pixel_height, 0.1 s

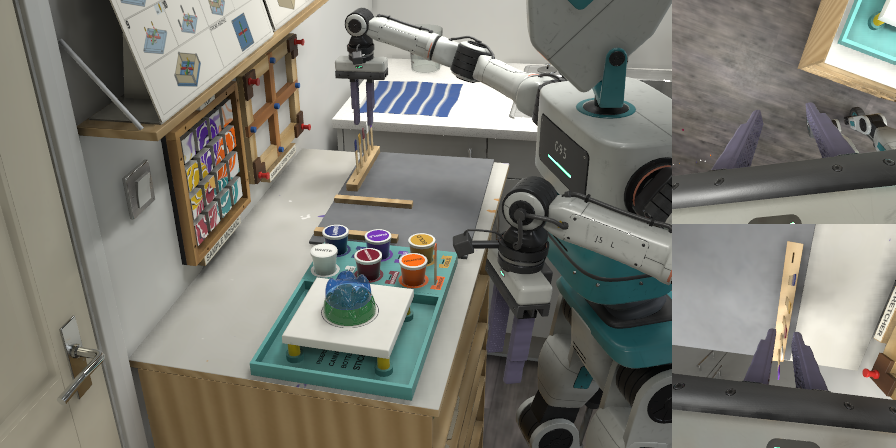R 28 804 2028, 0 100 0, -96 0 27, 24. L 207 776 971, -10 100 -2, -17 0 98, 64. Base. Camera 953, -3 48 88, 100 6 0

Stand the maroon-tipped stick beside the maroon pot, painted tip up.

R363122139 L503358176 B500500500
